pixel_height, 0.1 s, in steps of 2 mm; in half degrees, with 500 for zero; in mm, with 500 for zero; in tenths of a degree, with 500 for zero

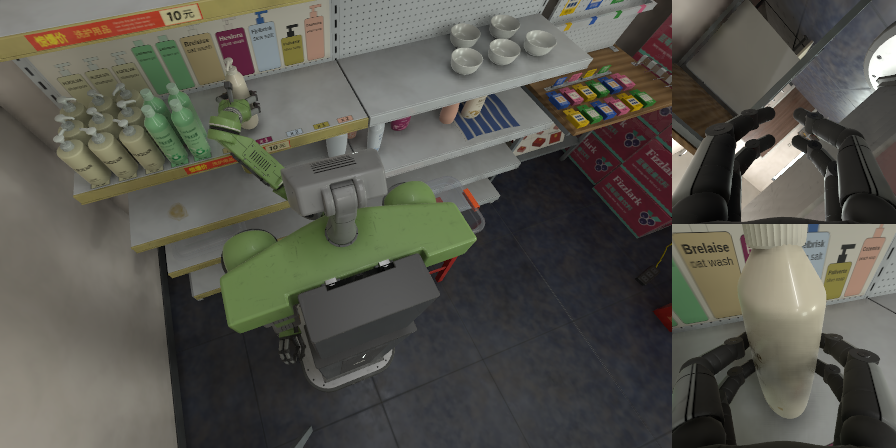R -310 720 848, -5 38 92, 100 -1 6, 58, tips 19 -40 146, 18 34 146, -18 38 146, -18 -40 147. L -175 1412 121, 20 19 -96, 65 71 27, 20, tips 18 18 146, 18 -18 147, -18 -18 147, -18 18 147. Base. Camera 1863, 0 88 47, 100 0 0

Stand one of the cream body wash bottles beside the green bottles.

R240095586500486499486t500531492i500458483m500457485r500544485 L293359226500500500499t500500500i500501500m500500500r500500500 B500500500
